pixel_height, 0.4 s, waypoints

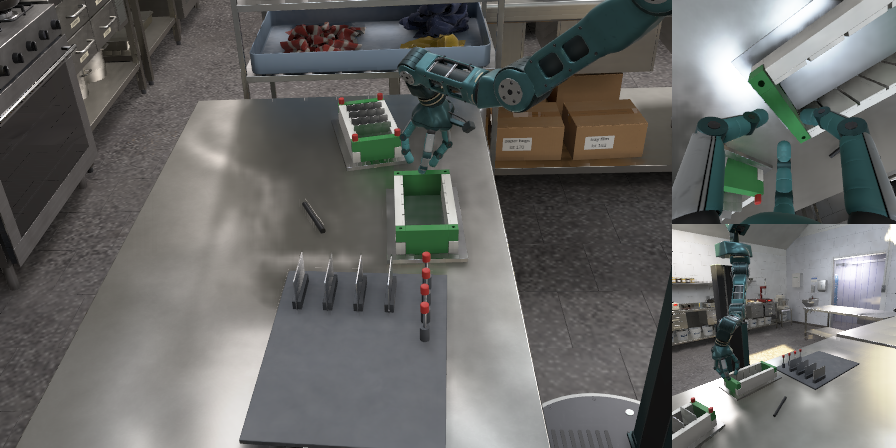R 147 858 1535, -21 97 -8, -88 -22 -43, 44, tips 0 -30 152, 27 15 153, -26 15 153. Base. Camera 953, -4 55 83, 100 6 0

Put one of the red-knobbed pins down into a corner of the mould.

R421149127500500500500t500499500i500500500m500501500 B500500500
